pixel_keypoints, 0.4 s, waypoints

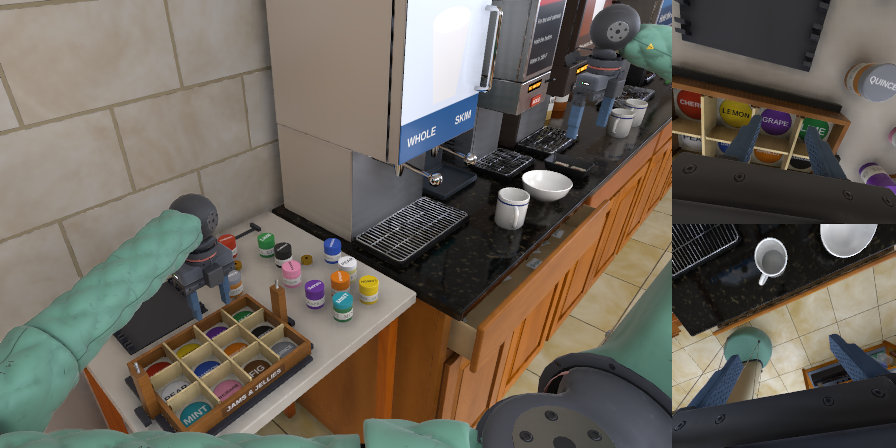R 566 -219 1059, 2 85 53, 82 -32 48, 110. L -253 166 958, 2 85 52, 70 -39 60, 56. Base. Camera 717, -2 -85 -53

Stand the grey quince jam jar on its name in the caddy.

R764272497733363498765344498 L385496608407552600379575604
